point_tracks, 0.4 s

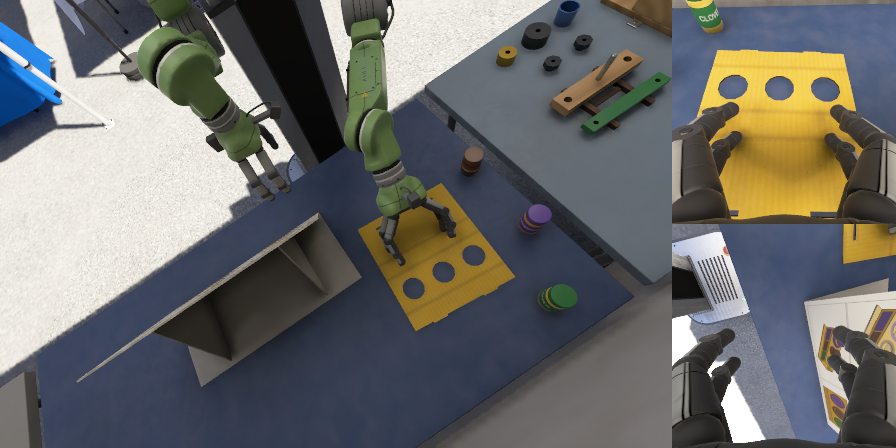R -134 -115 633, 33 39 86, 29 83 -48, 106, tips 18 -61 147, 18 61 147, -18 61 147, -18 -61 147. L 179 39 632, 47 82 32, -87 49 3, 98, tips 18 57 146, 18 -57 147, -18 -58 147, -18 57 146. Base. Camera 655, -23 -36 -90
0: (235.6, 130.1, 0.529)
1: (265.2, 146.5, 0.663)
2: (276.5, 191.2, 0.602)
3: (0.018, -0.061, 0.147)
4: (0.018, 0.061, 0.147)
5: (-0.018, 0.061, 0.147)
6: (-0.018, -0.061, 0.147)
10: (397.6, 192.3, 0.594)
11: (396.2, 255.4, 0.634)
12: (446.1, 227.7, 0.630)
13: (0.018, 0.057, 0.146)
14: (0.018, -0.057, 0.147)
15: (-0.018, -0.058, 0.147)
16: (-0.018, 0.057, 0.146)
base: (0.000, 0.000, 0.000)

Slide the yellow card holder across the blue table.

0: (235.7, 130.0, 0.529)
1: (266.2, 150.5, 0.657)
2: (275.4, 186.5, 0.608)
3: (0.018, -0.051, 0.147)
4: (0.018, 0.043, 0.146)
5: (-0.018, 0.043, 0.146)
6: (-0.018, -0.043, 0.146)
10: (388.8, 175.9, 0.614)
11: (390.1, 237.2, 0.658)
12: (436.2, 208.1, 0.657)
14: (0.018, -0.057, 0.146)
15: (-0.018, -0.057, 0.147)
16: (-0.018, 0.057, 0.147)
